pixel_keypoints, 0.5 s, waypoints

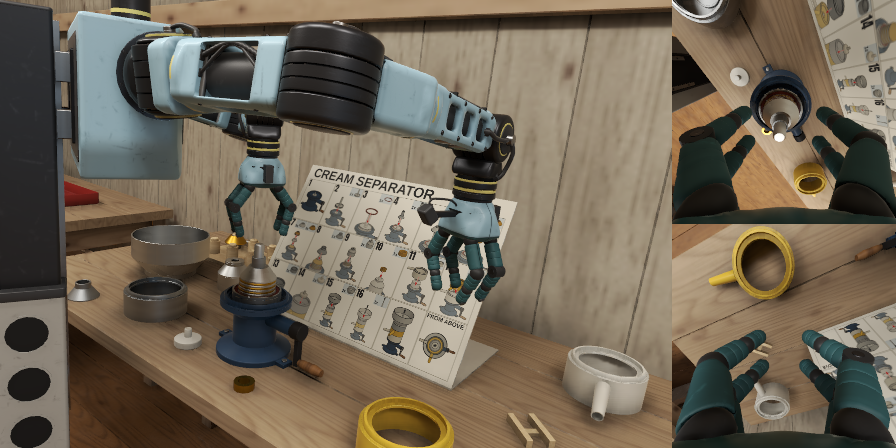R 183 93 754, -9 97 23, -49 -25 84, 37, tips 19 -26 132, 19 27 131, -19 26 131, -19 -25 131. L -145 6 962, -8 97 22, 91 -2 41, 66, tips 19 41 131, 19 -41 131, -19 -42 131, -19 41 131. Base. Camera 473, 9 -97 -22

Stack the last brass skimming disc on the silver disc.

R633473501635601501608581501t500500500i500500500m500500500r500500500 L416407683433484682395487675t500501500i500500500m500500500r500500500 B500500500
